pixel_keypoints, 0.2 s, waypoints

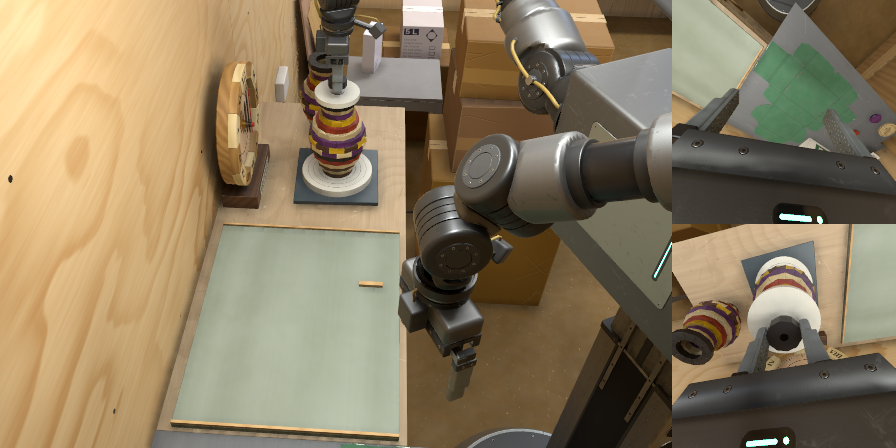R 4 -312 1467, 0 71 70, -3 70 -71, 40. L 118 157 831, 0 71 70, 37 65 -66, 110. Base. Camera 1091, 0 -71 -70

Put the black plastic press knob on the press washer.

R501210500505279494496293506 L604595499 B500500500
